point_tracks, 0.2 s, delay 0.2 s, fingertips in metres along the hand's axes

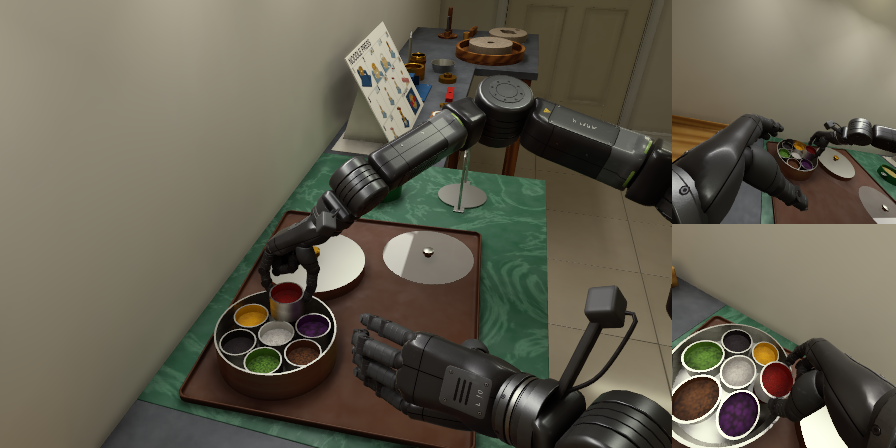R -79 111 925, -5 92 38, -96 -16 25, 33, tips 15 14 124, 15 79 125, 7 45 63, -10 43 56, -22 41 51. L 89 120 580, -8 -4 100, 97 22 9, 96, tips 15 12 123, 21 -106 124, 4 -106 125, -13 -107 122, -28 -104 102. Camera 676, -1 -84 -54
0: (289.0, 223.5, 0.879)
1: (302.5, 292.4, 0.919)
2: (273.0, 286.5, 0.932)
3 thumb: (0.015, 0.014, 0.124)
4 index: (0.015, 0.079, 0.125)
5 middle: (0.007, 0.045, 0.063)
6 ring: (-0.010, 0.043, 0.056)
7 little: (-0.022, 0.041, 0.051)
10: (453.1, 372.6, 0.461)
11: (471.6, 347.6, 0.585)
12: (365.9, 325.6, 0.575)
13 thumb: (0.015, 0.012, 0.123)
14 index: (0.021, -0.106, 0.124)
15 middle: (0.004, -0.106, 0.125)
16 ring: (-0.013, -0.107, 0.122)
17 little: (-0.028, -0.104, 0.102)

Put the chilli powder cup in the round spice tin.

0: (289.0, 228.8, 0.884)
1: (298.2, 296.2, 0.925)
2: (277.0, 291.9, 0.935)
3 thumb: (0.017, 0.037, 0.120)
4 index: (0.017, 0.057, 0.121)
5 middle: (0.007, 0.045, 0.062)
7 little: (-0.021, 0.041, 0.051)
10: (453.0, 372.6, 0.461)
11: (471.5, 347.8, 0.585)
12: (365.8, 325.6, 0.575)
